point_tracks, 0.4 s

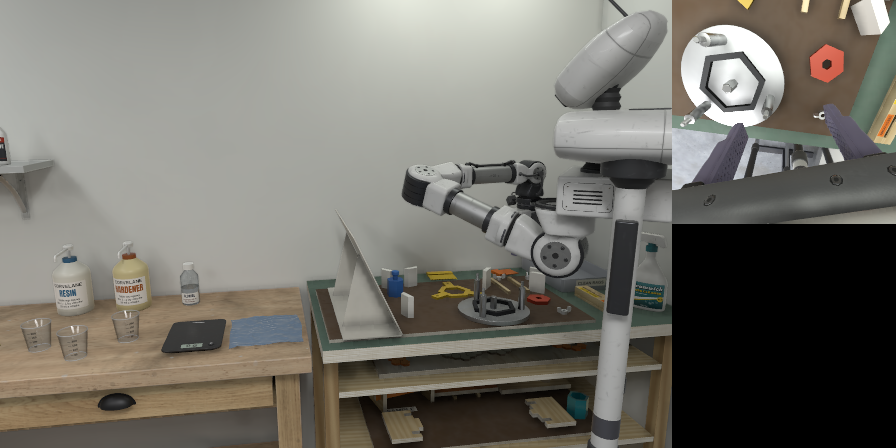R 551 73 1522, 2 98 19, 88 -11 47, 81. Base. Camera 1416, -3 -98 -21
0: (527.4, 207.4, 1.498)
1: (512.7, 250.6, 1.498)
2: (537.3, 246.1, 1.545)
base: (0.000, 0.000, 0.000)

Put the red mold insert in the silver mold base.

0: (542.9, 212.7, 1.547)
1: (528.1, 254.4, 1.550)
2: (553.2, 250.0, 1.591)
